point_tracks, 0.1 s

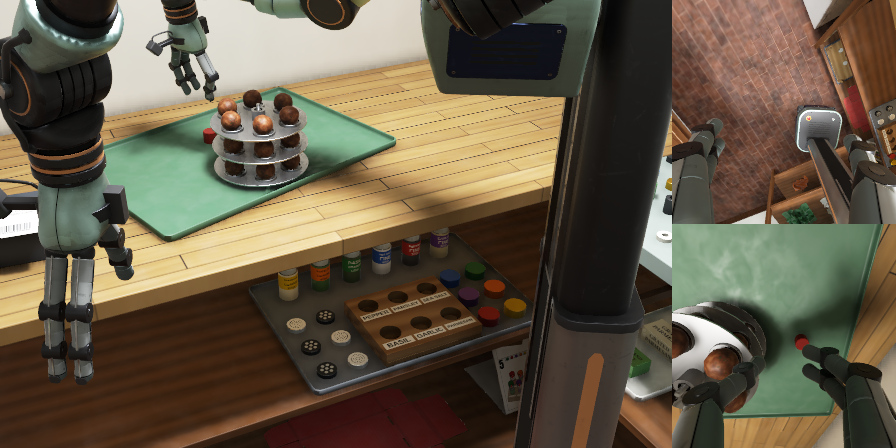R -264 -262 1603, 11 78 62, -70 -38 60, 40, tips 0 -29 146, 12 28 147, -12 28 147. L -219 82 763, 1 85 52, 9 -52 85, 126, tips 0 75 145, 12 -74 147, -12 -74 147. Base. Camera 1620, -1 -85 -52
0: (184.9, 30.8, 1.528)
1: (208.0, 92.2, 1.585)
2: (189.5, 83.5, 1.621)
3: (0.000, -0.029, 0.146)
4: (0.012, 0.028, 0.147)
5: (-0.012, 0.028, 0.147)
10: (75.1, 198.9, 0.700)
11: (122.4, 266.6, 0.825)
12: (68.6, 364.3, 0.701)
13: (0.000, 0.075, 0.145)
14: (0.012, -0.074, 0.147)
15: (-0.012, -0.074, 0.147)
base: (0.000, 0.000, 0.000)

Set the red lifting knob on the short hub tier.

0: (194.5, 43.4, 1.561)
1: (215.8, 97.8, 1.640)
2: (189.2, 91.1, 1.655)
3: (0.000, -0.028, 0.146)
4: (0.012, 0.027, 0.147)
10: (77.8, 197.4, 0.700)
11: (124.4, 265.4, 0.825)
12: (71.0, 362.9, 0.701)
base: (0.000, 0.000, 0.001)
